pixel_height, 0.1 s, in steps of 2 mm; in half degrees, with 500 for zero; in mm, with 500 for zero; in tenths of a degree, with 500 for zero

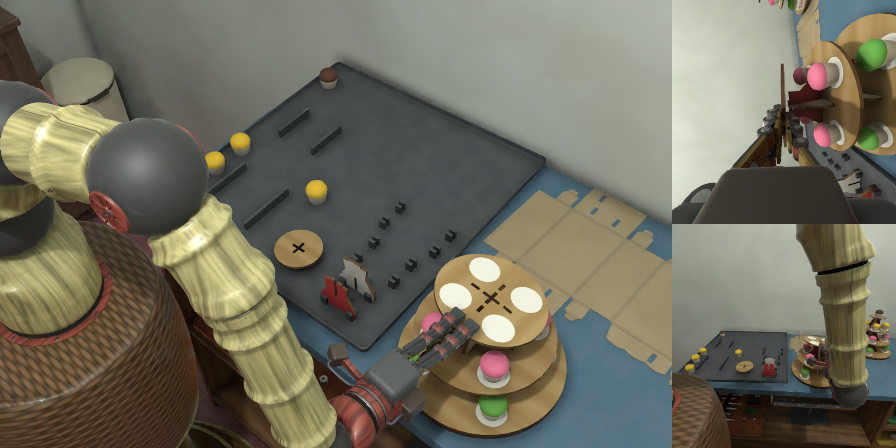R 111 913 620, 69 15 71, -20 98 -1, 4. Base. Camera 1899, -5 74 67, 100 7 0

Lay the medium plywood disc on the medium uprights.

R458329491502500500496 B500500500
